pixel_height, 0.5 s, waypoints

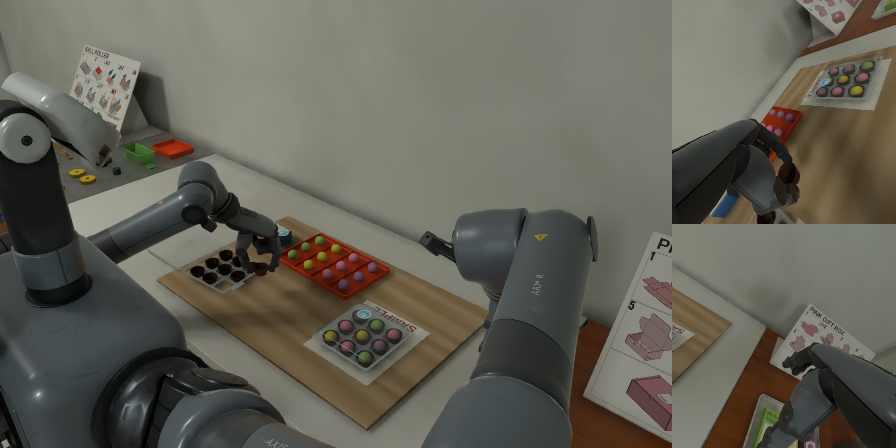R 230 508 583, -1 100 0, 81 1 59, 96, tips 17 -13 122, 29 106 123, 6 107 125, -18 107 121. L -160 665 1011, 0 100 0, -95 0 -30, 15, tips 16 -23 123, 25 -66 125, 6 -44 72, -13 -41 65. Camera 750, 0 49 87, 100 1 0

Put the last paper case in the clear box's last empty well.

R515342242500500500500 L221266069500500501497t501498500i500502500m500500501r500500500
